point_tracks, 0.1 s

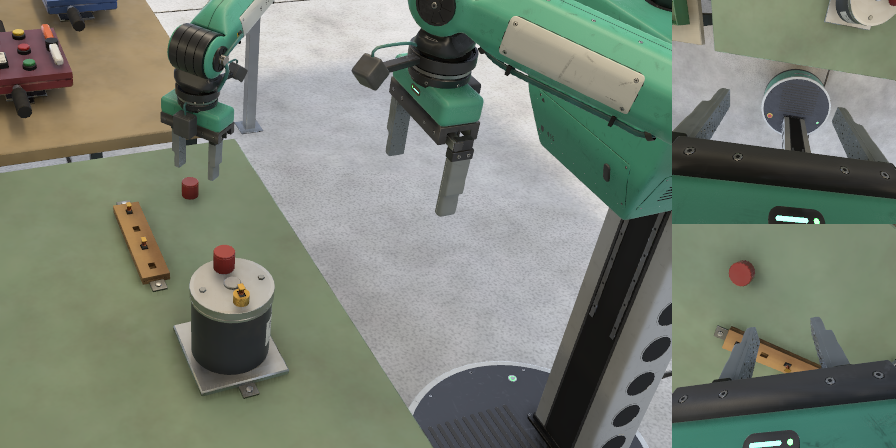R -231 -98 1426, -11 79 60, 89 35 -30, 55. L 93 -56 945, -10 79 60, -39 -59 71, 110. Camera 914, 10 -79 -60
0: (196.7, 101.1, 1.354)
1: (177.0, 156.8, 1.438)
2: (214.9, 171.9, 1.415)
10: (437.7, 74.3, 0.873)
11: (393.2, 141.4, 0.991)
12: (447.9, 205.8, 0.899)

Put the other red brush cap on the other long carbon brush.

0: (192.2, 97.9, 1.404)
1: (170.0, 156.0, 1.477)
2: (213.1, 162.5, 1.476)
10: (437.6, 74.1, 0.873)
11: (393.1, 141.2, 0.991)
12: (447.8, 205.6, 0.899)
